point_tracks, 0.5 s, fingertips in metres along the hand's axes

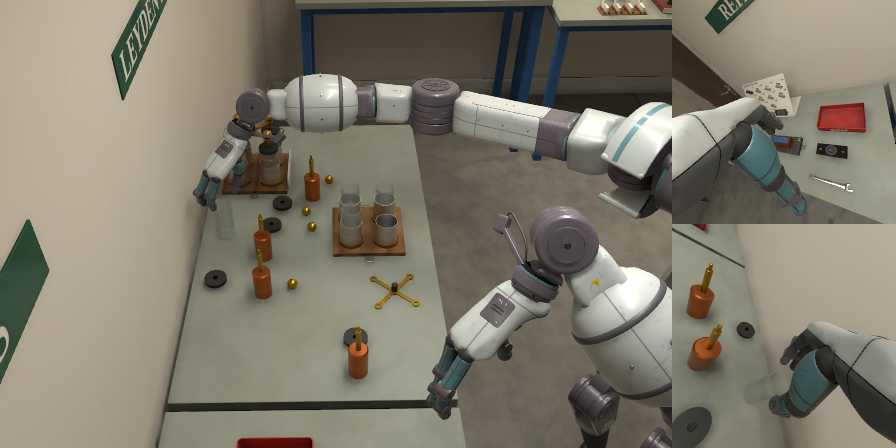R -293 -74 1792, -14 67 73, -65 50 -58, 60, tips 22 17 153, 30 98 155, 6 98 155. L 202 225 1030, 2 76 65, 79 -41 46, 119, tips 22 14 152, 30 -130 154, 6 -130 154. Base. Camera 1243, -1 -76 -65
0: (222.4, 160.3, 1.704)
1: (233.0, 187.2, 1.815)
2: (209.9, 201.9, 1.769)
3 thumb: (0.022, 0.017, 0.153)
4 index: (0.030, 0.098, 0.155)
5 middle: (0.006, 0.098, 0.155)
10: (480.9, 320.7, 0.952)
11: (502.8, 351.3, 1.062)
12: (437.5, 399.3, 0.998)
13 thumb: (0.022, 0.014, 0.152)
14 index: (0.030, -0.130, 0.154)
15 middle: (0.006, -0.130, 0.154)
base: (0.000, 0.000, 0.000)

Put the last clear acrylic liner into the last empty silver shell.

0: (221.9, 162.1, 1.708)
1: (232.2, 188.3, 1.820)
2: (208.9, 203.1, 1.774)
10: (481.7, 319.7, 0.952)
11: (503.4, 350.5, 1.062)
12: (438.2, 398.4, 0.998)
